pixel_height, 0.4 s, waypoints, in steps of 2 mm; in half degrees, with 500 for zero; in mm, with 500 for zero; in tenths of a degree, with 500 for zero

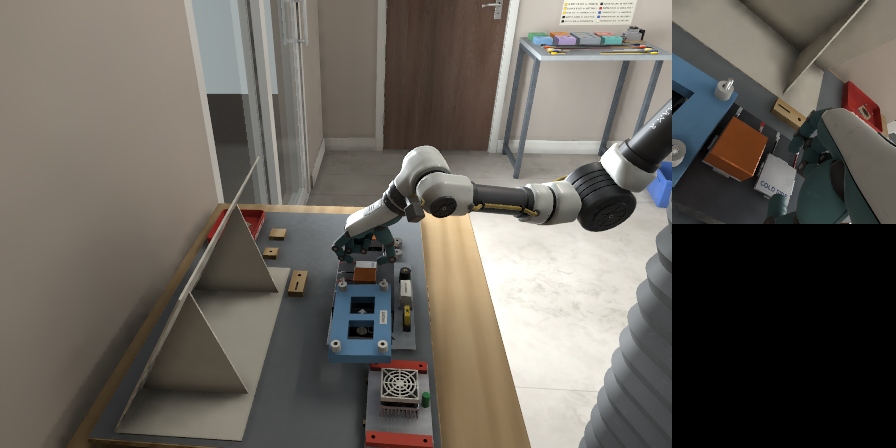R 43 562 772, 0 100 0, -99 0 13, 28, tips 16 17 107, 16 77 108, 6 44 74, -10 40 64, -22 39 57. Base. Camera 1466, -1 52 85, 100 2 0

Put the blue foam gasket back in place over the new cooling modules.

R364239480500497500501t500500500i500500500m500500500r500500502l501500502 B500500500
